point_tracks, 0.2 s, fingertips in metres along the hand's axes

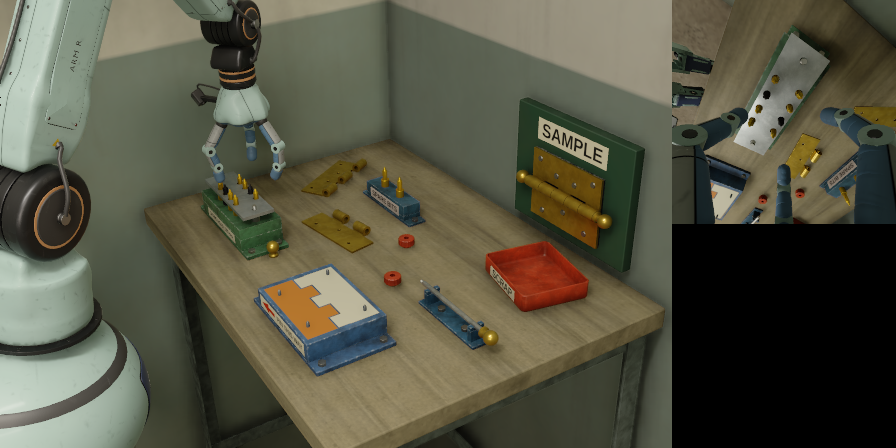R -150 -99 1447, 6 87 48, 87 -29 41, 91, tips 0 -54 147, 47 27 147, -47 27 146. Base. Camera 728, -6 -87 -49
0: (239.6, 99.7, 1.389)
1: (218.0, 174.0, 1.424)
2: (276.7, 157.2, 1.470)
3 thumb: (0.000, -0.054, 0.147)
4 index: (0.047, 0.027, 0.147)
5 middle: (-0.047, 0.027, 0.146)
base: (0.000, 0.000, 0.000)

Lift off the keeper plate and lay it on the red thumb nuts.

0: (234.1, 103.8, 1.397)
1: (211.6, 177.1, 1.434)
2: (271.3, 161.1, 1.477)
3 thumb: (0.000, -0.054, 0.146)
5 middle: (-0.046, 0.027, 0.146)
